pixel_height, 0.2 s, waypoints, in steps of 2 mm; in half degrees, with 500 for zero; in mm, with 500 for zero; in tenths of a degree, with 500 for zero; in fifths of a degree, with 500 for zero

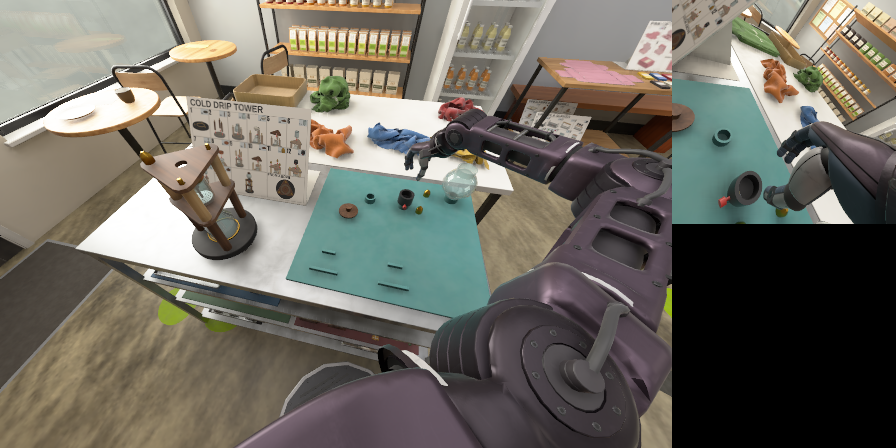R 227 419 526, 0 100 -1, -30 1 95, 37, tips 12 15 104, 20 64 105, 5 65 105, -8 34 56, -18 33 50. Base. Head -28 52. Camera 1395, 0 78 62, 100 0 0

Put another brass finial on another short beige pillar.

R433170473501510499499t500500500i500501500m500500500r500501500l501500499 B500500500
